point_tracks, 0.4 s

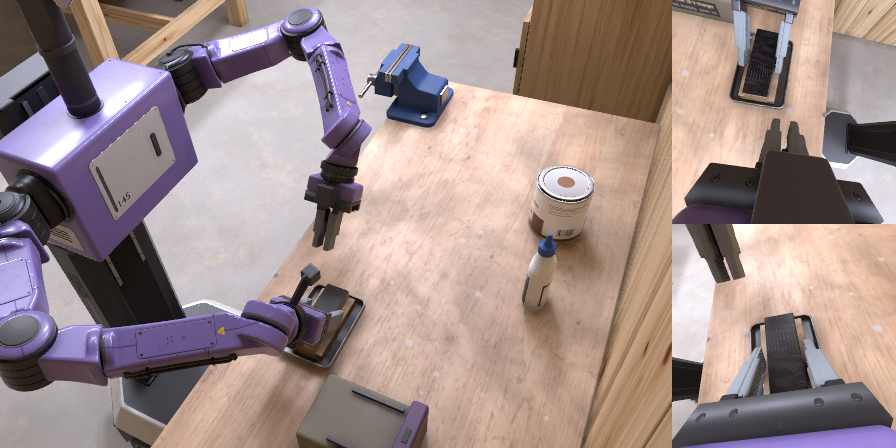R -26 159 1109, 39 2 92, 88 28 -38, 54. L -23 34 1171, -20 95 25, -88 -29 37, 13. Camera 949, -8 -69 -72
0: (290.3, 320.1, 0.998)
1: (302.9, 304.7, 1.123)
2: (338.8, 318.5, 1.095)
10: (335.6, 179.9, 1.141)
11: (315.4, 238.3, 1.177)
12: (330.4, 243.4, 1.165)

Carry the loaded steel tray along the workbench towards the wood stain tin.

0: (279.4, 314.9, 0.979)
1: (293.7, 299.2, 1.103)
2: (330.0, 313.1, 1.075)
10: (329.8, 190.5, 1.130)
11: (309.5, 249.1, 1.166)
12: (324.7, 254.4, 1.154)
